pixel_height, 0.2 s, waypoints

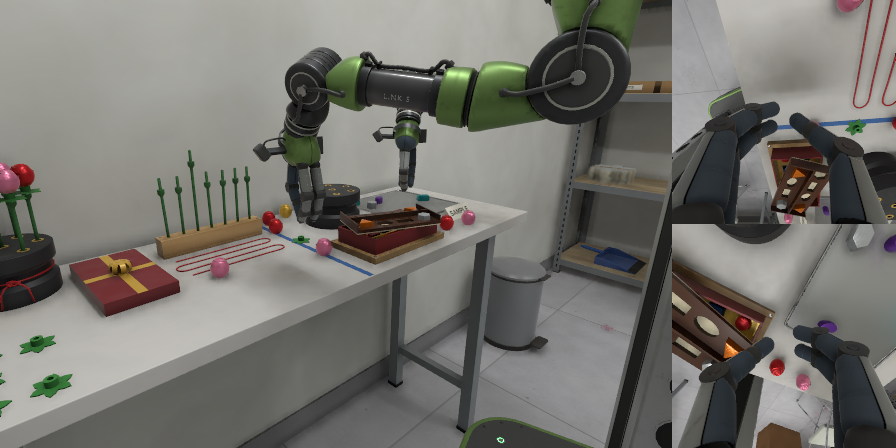R 172 227 1026, 1 100 2, 26 -2 96, 21, tips 0 -20 146, 12 18 146, -12 19 146. L -60 212 722, 2 100 -3, -50 4 87, 11, tips 0 15 145, 12 -13 146, -12 -14 147. Base. Camera 334, 0 31 95, 100 1 0

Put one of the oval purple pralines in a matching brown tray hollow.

R413182096502518500500t500501500i500499500m500500500 L303211122500500500501t500500500i500500500m500500500 B500500500
